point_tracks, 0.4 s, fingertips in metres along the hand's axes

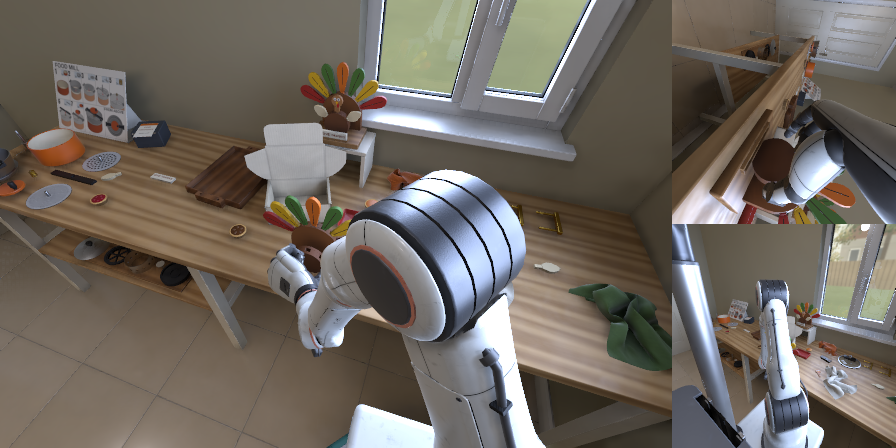R -88 113 864, 27 -27 92, -95 -22 21, 66, tips 21 6 177, 21 126 178, 9 62 105, -14 57 94, -30 56 84. Base. Camera 1599, 0 -69 -72
0: (285.8, 282.4, 0.753)
1: (318.0, 267.0, 0.855)
2: (289.4, 259.3, 0.873)
3 thumb: (0.021, 0.006, 0.177)
4 index: (0.021, 0.126, 0.178)
5 middle: (0.009, 0.062, 0.105)
6 ring: (-0.014, 0.057, 0.094)
7 little: (-0.030, 0.056, 0.084)
base: (0.000, 0.000, 0.000)

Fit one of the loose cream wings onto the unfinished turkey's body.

0: (282.5, 271.6, 0.689)
1: (318.8, 254.4, 0.785)
2: (291.9, 245.1, 0.804)
3 thumb: (0.021, 0.015, 0.176)
4 index: (0.021, 0.117, 0.178)
7 little: (-0.029, 0.055, 0.084)
base: (0.000, 0.000, -0.001)
